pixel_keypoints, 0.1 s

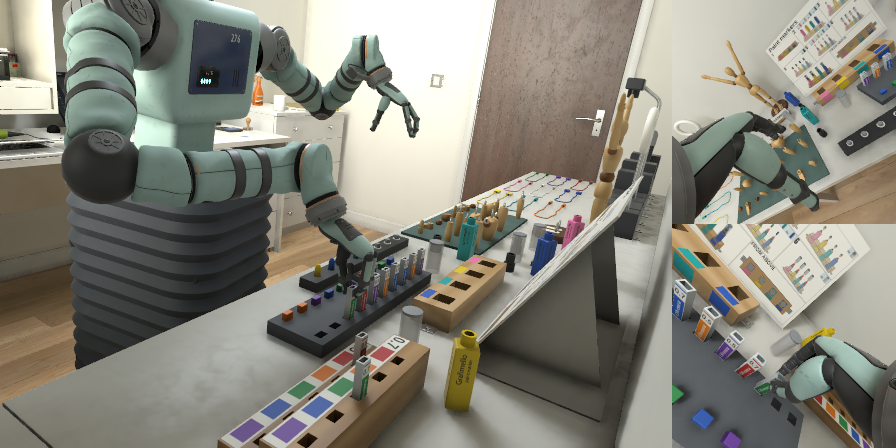R 25 102 787, -10 95 30, 82 25 -51, 0, tips 13 31 104, 13 49 105, 6 37 59. L 138 -228 1226, -10 95 29, -91 -21 36, 81, tips 13 10 103, 18 -89 104, 3 -90 105. Base. Camera 396, 10 -95 -29

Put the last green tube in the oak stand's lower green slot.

R523483498t501509497i501491497m500500497 L562283500536355500575364500t500500500m500500500 B500500500
